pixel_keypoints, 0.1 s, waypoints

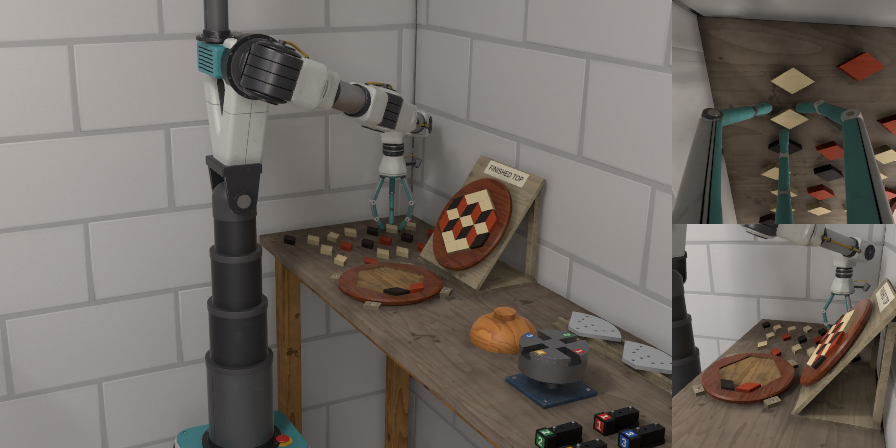R 157 2 2568, 0 95 30, -4 30 -95, 43, tips 0 -28 200, 24 14 199, -24 14 200. Base. Camera 1596, 0 -95 -30

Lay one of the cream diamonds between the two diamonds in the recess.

R555438500554496498554504503t500507499i493496499m507495499 B500500500
